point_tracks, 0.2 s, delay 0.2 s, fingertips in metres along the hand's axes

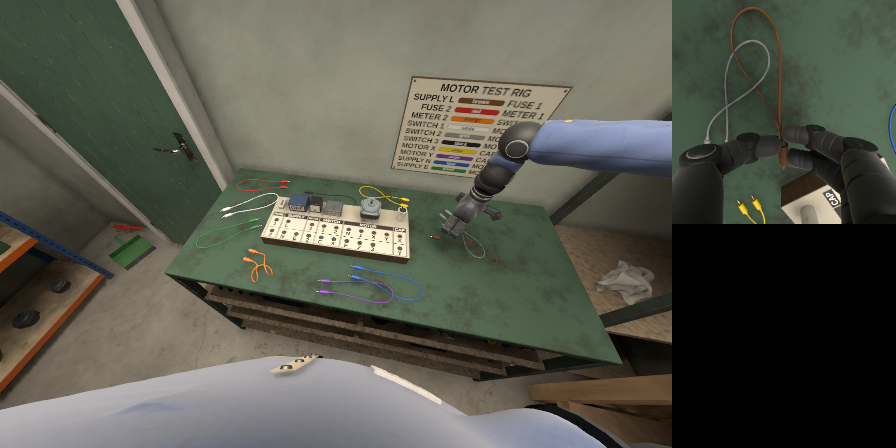R 424 20 815, -3 60 80, -72 54 -43, 3, tips 0 -15 158, 15 7 160, -15 14 160. Base. Camera 752, -1 -62 -79
0: (468.7, 207.0, 0.718)
1: (453.3, 226.8, 0.819)
2: (450.2, 230.3, 0.810)
3 thumb: (0.000, -0.015, 0.158)
4 index: (0.015, 0.007, 0.160)
5 middle: (-0.015, 0.014, 0.160)
base: (0.000, 0.000, 0.000)

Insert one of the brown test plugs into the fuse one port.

0: (482.6, 177.9, 0.660)
1: (467.8, 206.3, 0.752)
2: (462.8, 207.7, 0.748)
3 thumb: (0.000, -0.009, 0.155)
4 index: (0.015, 0.001, 0.158)
5 middle: (-0.015, 0.008, 0.157)
